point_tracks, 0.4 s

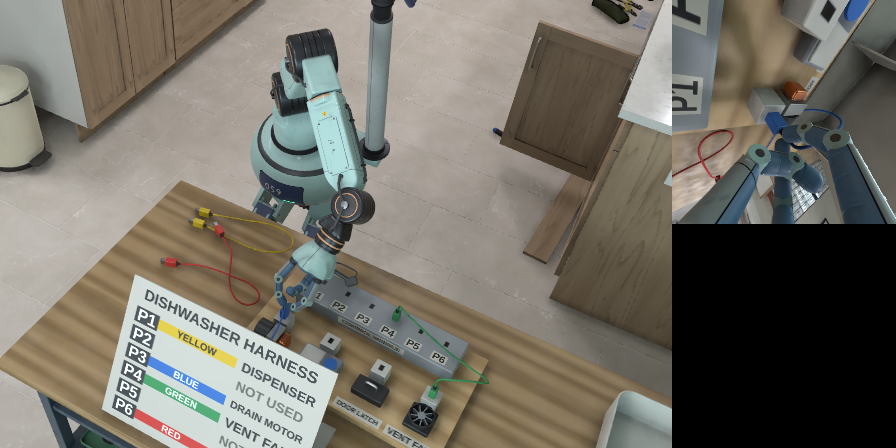R -104 167 1537, -55 81 21, -37 -1 -93, 14, tips 0 28 103, 9 1 141, -7 2 141. Base. Camera 1333, 9 -68 -72
0: (316.8, 256.9, 1.512)
1: (288.8, 301.8, 1.553)
2: (281.8, 303.3, 1.521)
3: (0.000, 0.028, 0.103)
4: (0.009, 0.001, 0.141)
5: (-0.007, 0.002, 0.141)
base: (0.000, 0.000, 0.000)

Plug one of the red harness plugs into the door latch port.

0: (316.8, 256.5, 1.511)
1: (290.2, 301.2, 1.558)
2: (280.4, 303.1, 1.514)
3: (0.000, 0.028, 0.101)
4: (0.016, 0.008, 0.145)
5: (-0.016, 0.009, 0.146)
